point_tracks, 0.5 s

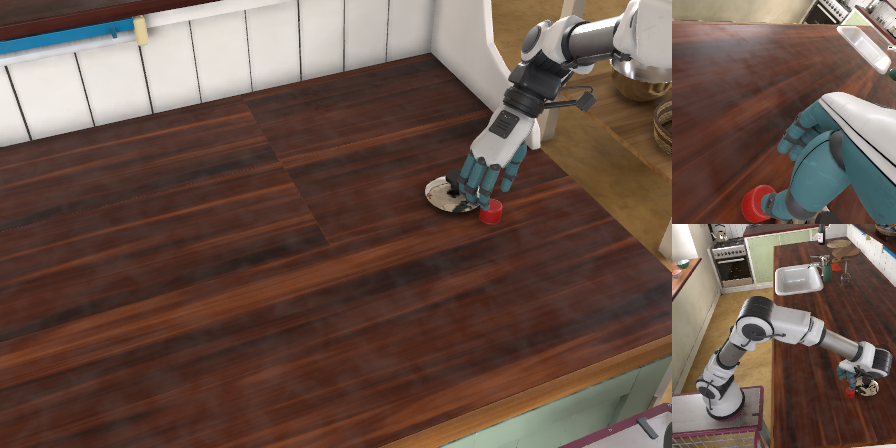R 256 -50 1181, 0 74 67, -72 47 -51, 46, tips 15 16 125, 21 77 125, 4 78 125, -12 78 122. Camera 828, 0 -74 -67
0: (504.9, 130.8, 1.100)
1: (505.6, 182.8, 1.198)
2: (480.6, 201.1, 1.164)
3: (0.015, 0.016, 0.125)
4: (0.021, 0.077, 0.125)
5: (0.004, 0.078, 0.125)
6: (-0.012, 0.078, 0.122)

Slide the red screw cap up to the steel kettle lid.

0: (503.6, 141.1, 1.135)
1: (499.0, 187.4, 1.240)
2: (485.6, 212.9, 1.191)
3: (0.015, 0.012, 0.125)
4: (0.021, 0.081, 0.125)
5: (0.004, 0.081, 0.125)
6: (-0.012, 0.081, 0.122)
